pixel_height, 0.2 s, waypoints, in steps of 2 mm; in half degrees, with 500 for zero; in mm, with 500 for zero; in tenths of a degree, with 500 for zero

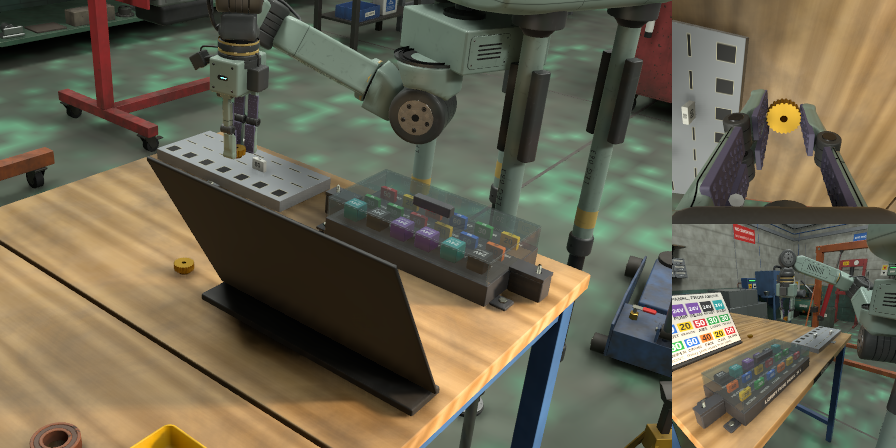R -134 497 1205, -2 100 0, -46 -1 -89, 28. Base. Camera 1487, 3 47 88, 100 -5 0

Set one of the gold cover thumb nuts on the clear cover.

R271143495500498498472 B500500500
